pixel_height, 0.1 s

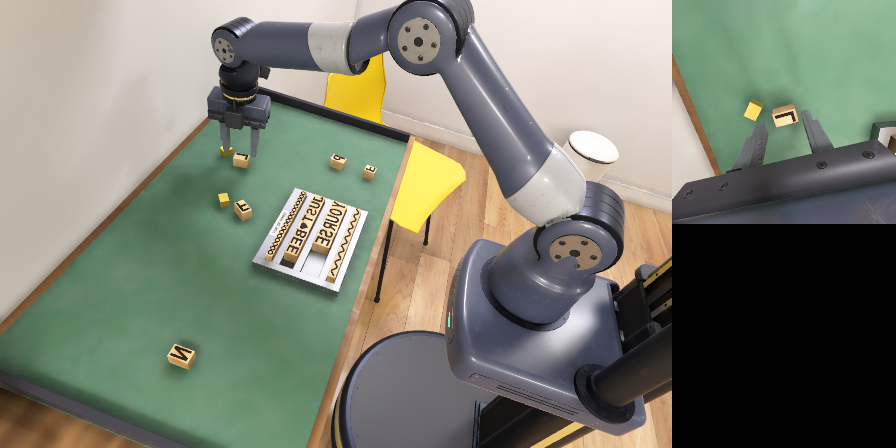R -116 571 714, 0 100 0, 99 0 -11, 46. Base. Camera 627, 11 73 67, 99 -15 0

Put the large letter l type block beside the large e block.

R240150048 B500500500
